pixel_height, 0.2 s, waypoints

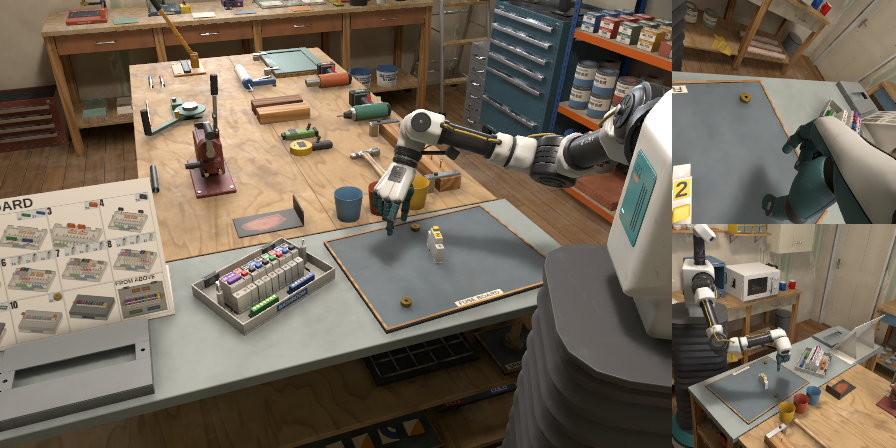R 139 700 1116, 0 100 1, -53 0 -85, 37, tips 15 11 124, 15 82 125, 7 44 74, -10 40 66, -22 39 60. Base. Camera 812, 0 53 85, 100 1 0

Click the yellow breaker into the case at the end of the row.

R413220113499467499500t500500500i500500500m500500499r500500499l500500500 B500500500
